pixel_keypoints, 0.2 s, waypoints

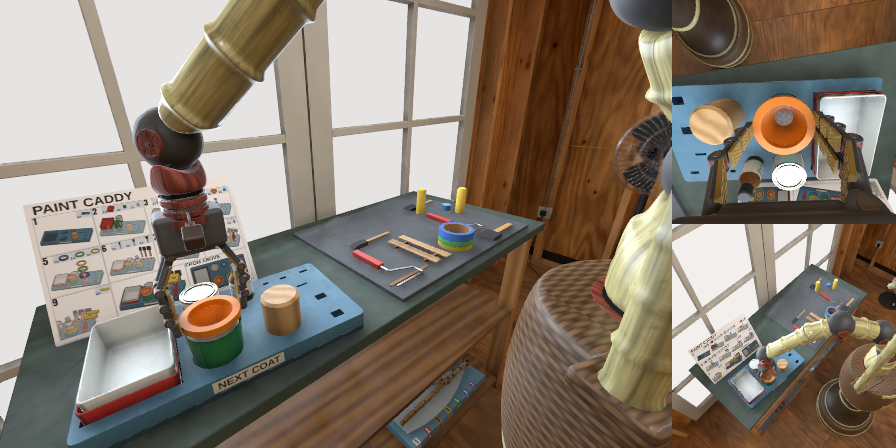R -211 145 503, 4 93 38, -85 23 -47, 93. Base. Camera 1278, -4 -93 -38

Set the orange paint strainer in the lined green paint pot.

R359531499411608506332649492
